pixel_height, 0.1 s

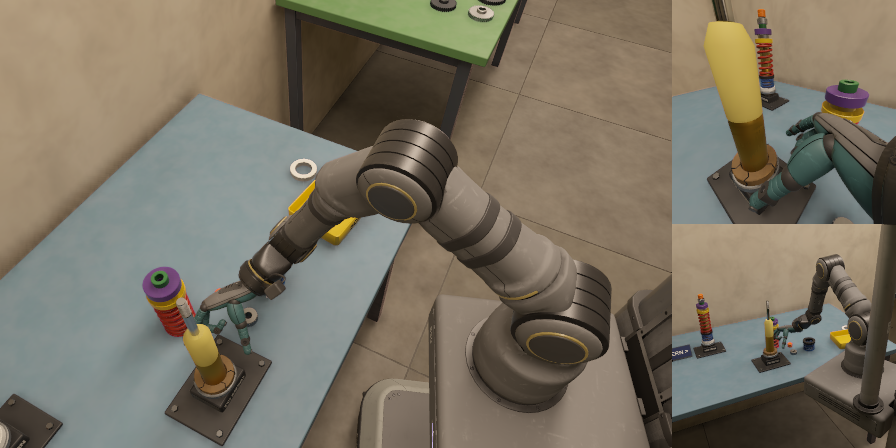R -167 760 321, -8 71 -70, -99 0 12, 61, tips 13 -10 103, 13 90 104, 5 37 63. Base. Camera 852, 3 80 60, 100 -4 0

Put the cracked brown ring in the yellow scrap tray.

R217347090500500500497t500504501i500497501m500500500 B500500500
